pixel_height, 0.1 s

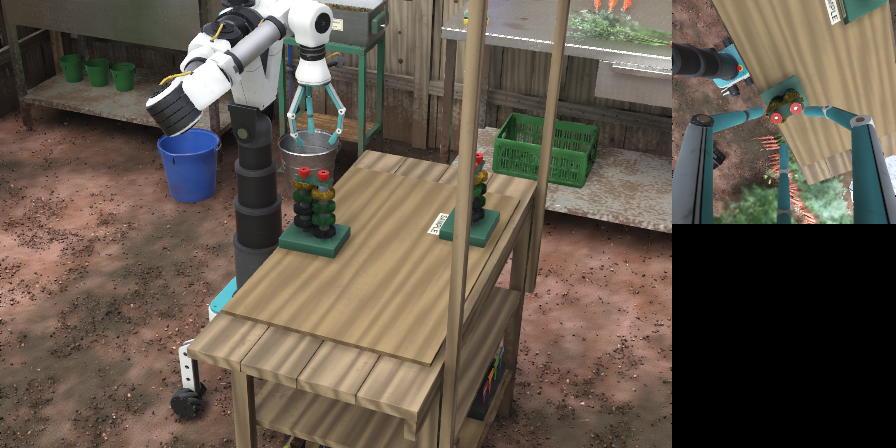R -55 990 2096, 1 100 0, 20 -1 -98, 70, tips 0 -42 200, 36 20 200, -35 20 200. Base. Camera 1290, 0 51 86, 100 0 0

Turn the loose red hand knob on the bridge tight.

R310131311500500501501t500500500i500500501m500500500
